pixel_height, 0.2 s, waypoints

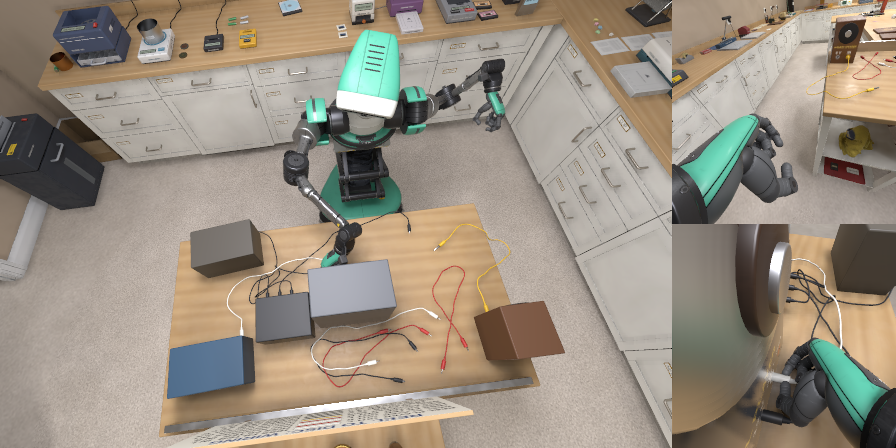R -51 1079 282, 26 84 -48, -96 29 -1, 1, tips 14 35 105, 18 57 108, 7 46 63, -10 44 55, -22 42 51. L 539 965 866, -36 88 -31, -66 0 75, 15, tips 17 -26 106, 17 -68 107, 6 -43 75, -10 -40 66, -21 -39 59. Base. Camera 1110, -5 90 43, 100 5 0

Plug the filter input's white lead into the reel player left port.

R336279030500496500499t502507496i502492495m500500500r500500500l500500500 L482130143500503500499t500500500i500501500m500500499r500500500l501500500 B500500500
